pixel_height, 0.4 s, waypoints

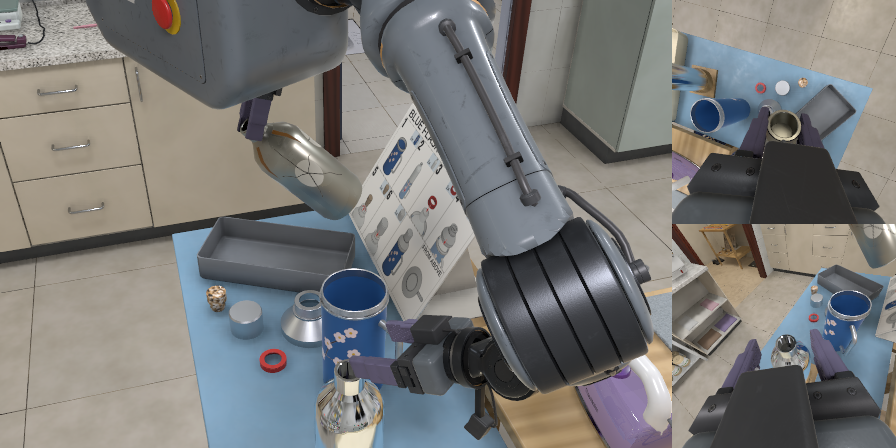R 52 696 685, -71 45 54, 61 0 79, 70. L -153 641 1163, -24 92 -32, -39 22 90, 41. Base. Camera 1030, 0 59 81, 100 1 0

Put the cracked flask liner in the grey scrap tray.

R374351335500500500500 L233137339501524475486 B500500500
